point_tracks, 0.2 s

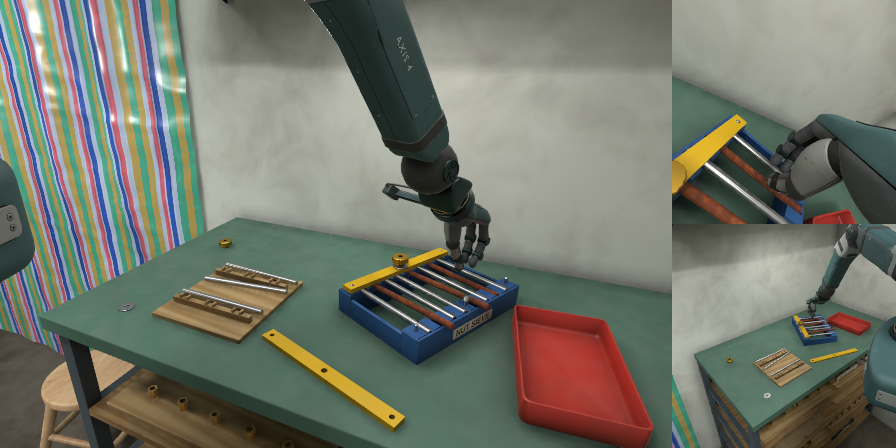R 225 65 720, 8 89 44, 80 -32 51, 9, tips 15 35 124, 24 59 126, 7 59 125. Base. Camera 393, 0 -93 -36
0: (467.9, 196.8, 0.667)
1: (458.1, 262.9, 0.713)
2: (468.8, 256.8, 0.728)
3: (0.015, 0.035, 0.124)
4: (0.024, 0.059, 0.126)
5: (0.007, 0.059, 0.125)
base: (0.000, 0.000, 0.000)

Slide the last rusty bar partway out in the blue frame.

0: (460.5, 203.6, 0.680)
1: (451.3, 268.1, 0.726)
2: (461.9, 261.9, 0.741)
3: (0.015, 0.034, 0.124)
5: (0.007, 0.059, 0.126)
base: (0.000, 0.000, -0.001)
